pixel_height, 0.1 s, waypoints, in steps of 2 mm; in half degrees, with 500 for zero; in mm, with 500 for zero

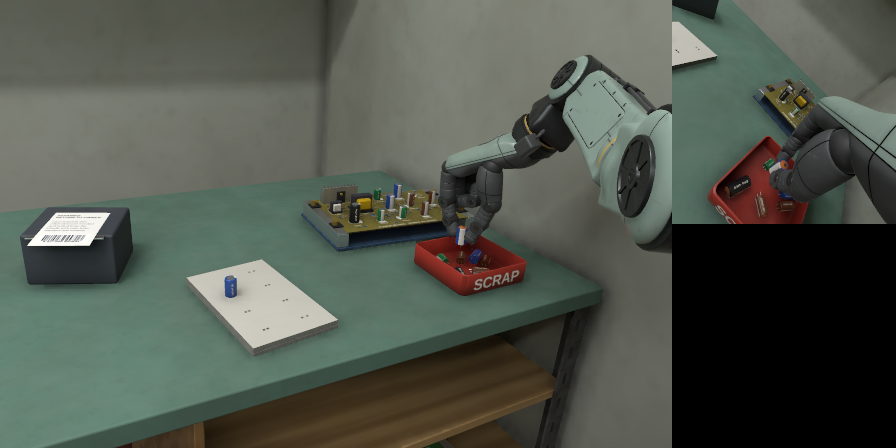R 209 323 793, -3 100 3, -68 -5 74, 2, tips 19 41 149, 21 71 150, 8 54 76, -14 52 67. Camera 1177, 2 38 93, 100 -5 0

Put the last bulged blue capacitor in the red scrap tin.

R462229426500500500498t501510497i502490497m500500500r500500500
